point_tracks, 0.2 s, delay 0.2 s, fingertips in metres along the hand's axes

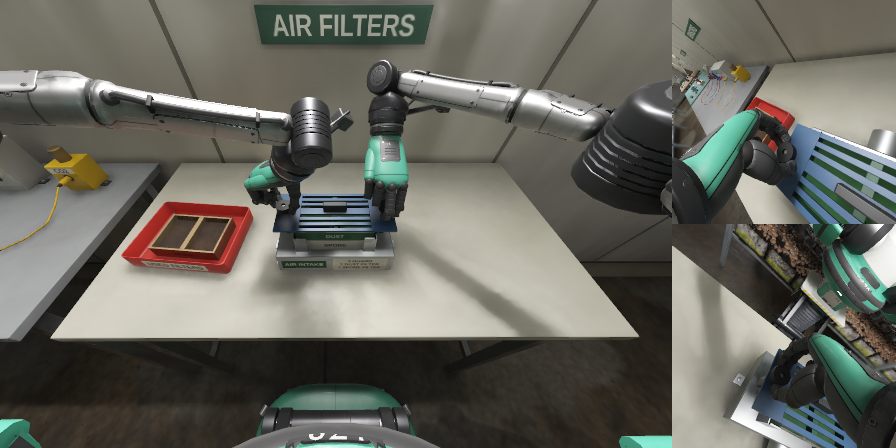R 105 -39 469, -2 65 76, 2 76 -65, 30, tips 15 25 125, 24 70 125, 6 70 126, -10 40 66, -21 39 60. L -109 -40 469, 0 64 77, 83 44 -35, 28, tips 15 -25 124, 23 -68 125, 7 -68 125, -10 -40 65, -21 -39 59. Base. Head 0 41. Camera 1274, 0 -65 -76
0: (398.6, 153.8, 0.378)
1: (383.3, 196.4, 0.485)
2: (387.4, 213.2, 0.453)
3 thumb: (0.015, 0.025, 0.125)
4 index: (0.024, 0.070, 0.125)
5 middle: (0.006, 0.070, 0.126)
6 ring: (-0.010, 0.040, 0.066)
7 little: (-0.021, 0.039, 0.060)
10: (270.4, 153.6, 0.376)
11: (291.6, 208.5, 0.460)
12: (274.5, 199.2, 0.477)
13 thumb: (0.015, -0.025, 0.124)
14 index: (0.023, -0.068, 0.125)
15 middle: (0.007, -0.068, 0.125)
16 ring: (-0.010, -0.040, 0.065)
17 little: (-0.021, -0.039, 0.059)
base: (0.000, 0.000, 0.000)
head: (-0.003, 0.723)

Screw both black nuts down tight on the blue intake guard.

0: (398.8, 154.1, 0.377)
1: (385.4, 199.8, 0.478)
2: (386.7, 209.4, 0.460)
3 thumb: (0.019, 0.060, 0.110)
4 index: (0.022, 0.052, 0.120)
5 middle: (0.005, 0.053, 0.119)
6 ring: (-0.010, 0.040, 0.063)
7 little: (-0.021, 0.039, 0.058)
10: (270.7, 153.5, 0.376)
11: (287.4, 207.1, 0.462)
12: (278.2, 201.1, 0.473)
13 thumb: (0.020, -0.066, 0.106)
14 index: (0.022, -0.048, 0.119)
15 middle: (0.006, -0.049, 0.117)
16 ring: (-0.010, -0.040, 0.063)
17 little: (-0.021, -0.039, 0.056)
